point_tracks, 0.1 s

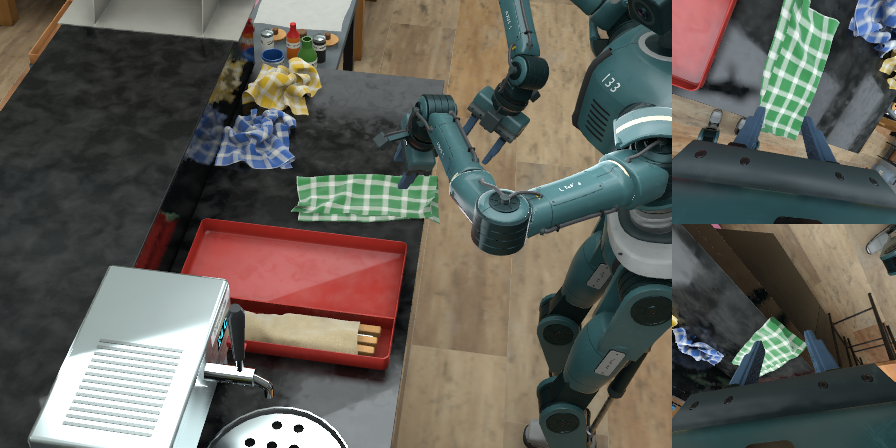R 284 -156 2037, -39 64 66, 74 65 -18, 56. L 130 -106 1957, -23 45 86, -10 -89 44, 51. Base. Camera 1359, 1 -74 -67
0: (504.1, 104.7, 1.958)
1: (459.9, 134.9, 2.044)
2: (488.7, 158.6, 2.030)
10: (419.8, 136.9, 1.854)
11: (399.0, 153.6, 1.973)
12: (403.5, 185.1, 1.942)
base: (0.000, 0.000, 0.000)

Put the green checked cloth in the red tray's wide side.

0: (505.1, 107.6, 1.977)
1: (456.8, 134.5, 2.057)
2: (484.4, 159.4, 2.050)
10: (432.2, 147.0, 1.851)
11: (406.0, 157.1, 1.969)
12: (412.8, 191.5, 1.944)
